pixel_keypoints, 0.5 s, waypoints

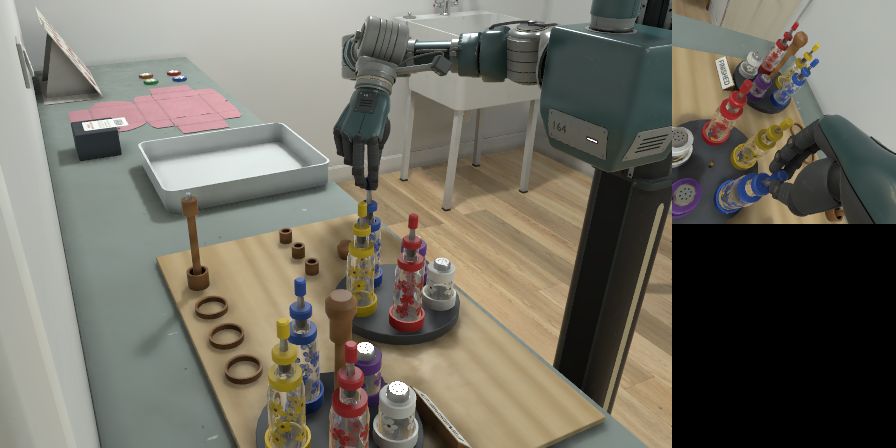R 55 -73 986, 0 88 47, -33 44 -83, 4, tips 15 36 124, 24 55 126, 6 57 125, -10 43 56, -22 42 50. Base. Camera 621, 0 -88 -47

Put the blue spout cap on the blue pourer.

R535328502534432500531439504t502511497i499493498m501495497r500500500l501500500 B500500500
